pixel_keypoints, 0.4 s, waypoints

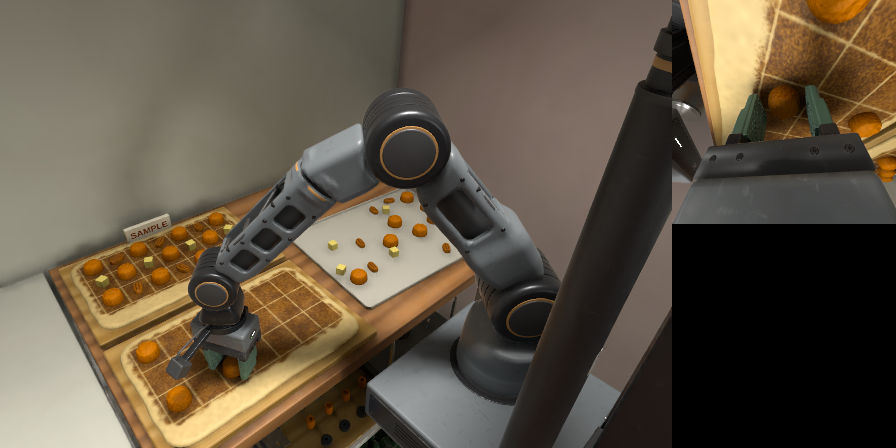R -177 235 770, -1 83 56, -95 -19 26, 50. Base. Camera 670, 1 -83 -56

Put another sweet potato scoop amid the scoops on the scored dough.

R393597494418683496385668493 B500500500
